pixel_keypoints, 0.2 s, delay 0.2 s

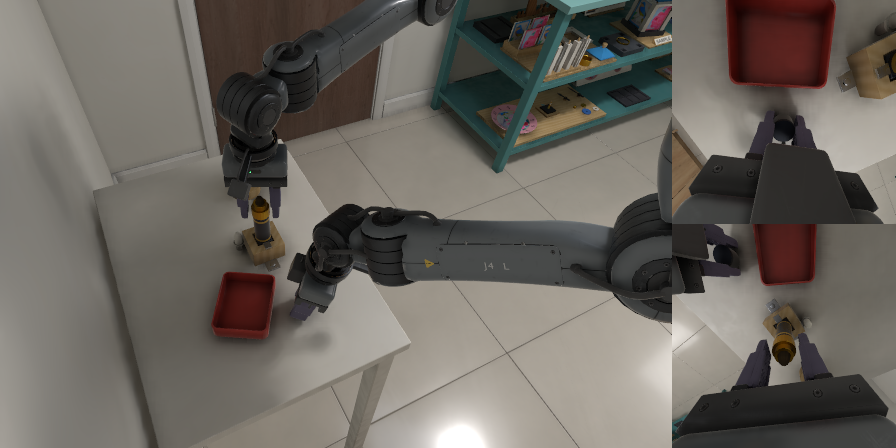R -128 -27 807, -5 64 76, -100 1 -8, 40. L -57 133 804, -33 56 76, 18 -75 64, 28. Base. Camera 726, 6 -64 -77

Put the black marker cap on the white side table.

R419394500430474498418474502 L488564501471590510461644492
